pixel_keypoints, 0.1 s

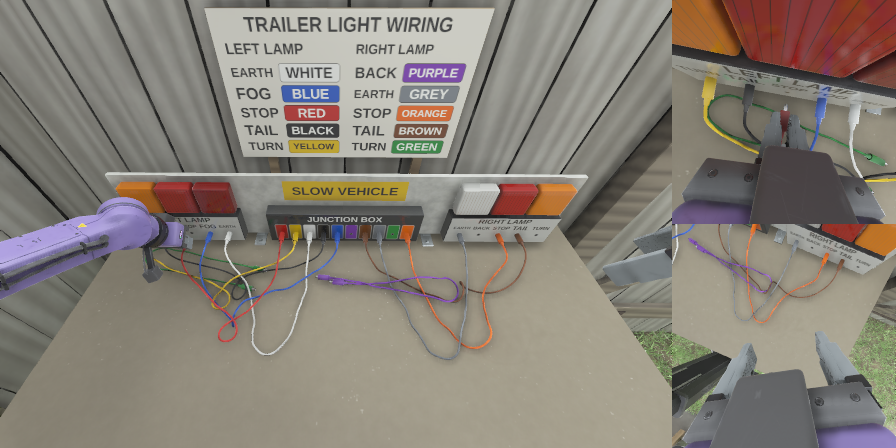R 409 47 401, -21 41 89, 84 -39 38, 80. L -377 47 731, 1 23 97, 100 0 -1, 11. Base. Head 0 46. Camera 625, 0 -69 -72

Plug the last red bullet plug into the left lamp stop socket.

L320511506353526505345526505 B500500500
